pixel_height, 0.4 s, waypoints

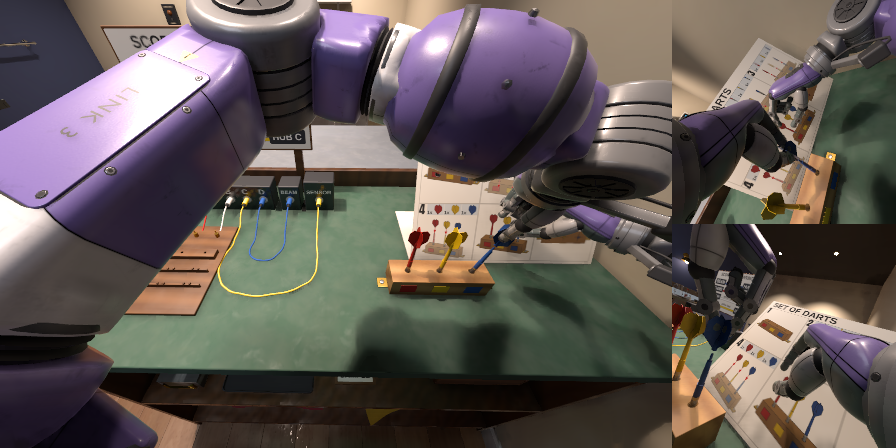R 356 304 344, -53 73 43, -32 -64 69, 10, tips 15 29 124, 15 65 125, 7 44 74, -10 40 66. L 289 260 270, -6 99 16, -69 8 -72, 0, tips 16 -37 124, 17 -53 125, 7 -45 63, -10 -43 56. Base. Head 23 42. Camera 425, 0 67 74, 100 0 0

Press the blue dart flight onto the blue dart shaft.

R508221120500500500501t500499500i500501500m500500500r500500500 L506232160502500503500t503484494i502517493m500500500r500500500 B500500500
